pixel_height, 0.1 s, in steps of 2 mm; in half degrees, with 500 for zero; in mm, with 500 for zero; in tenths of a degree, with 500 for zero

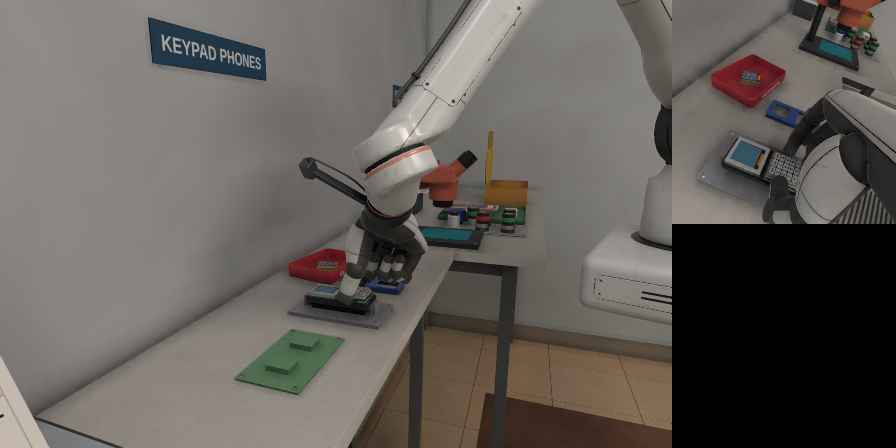R 26 277 711, -30 94 13, 39 0 92, 17, tips 24 39 155, 24 91 157, 9 63 93, -14 60 83, -31 58 75. Base. Camera 1070, 0 21 98, 100 2 0

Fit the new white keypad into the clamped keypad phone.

R353296395500500500486t500502500i500498499m500500500r500500500l501500500 B500500500
